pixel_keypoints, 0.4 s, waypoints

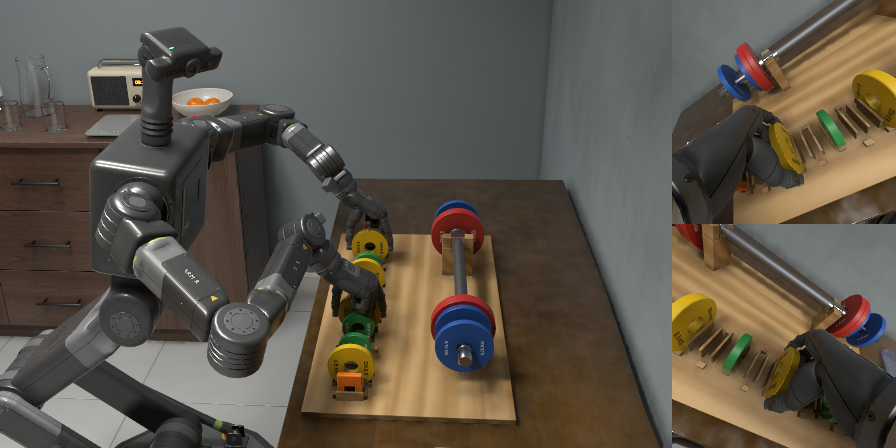R 48 180 1727, 5 84 54, 99 1 -11, 56, tips 15 -1 124, 15 95 126, 6 44 67, -10 40 60, -21 40 54. L 81 50 2001, 1 96 29, -99 -2 11, 56, tips 15 1 125, 15 -96 126, 6 -44 68, -10 -40 60, -21 -39 55. Base. Camera 951, -3 -91 -42

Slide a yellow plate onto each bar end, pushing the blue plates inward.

R521542494507613494537615495t501535498i502466499m500500496r500501497l500500498 L533448496520520496545521497t502465498i502533500m500500496r500499497l500499498
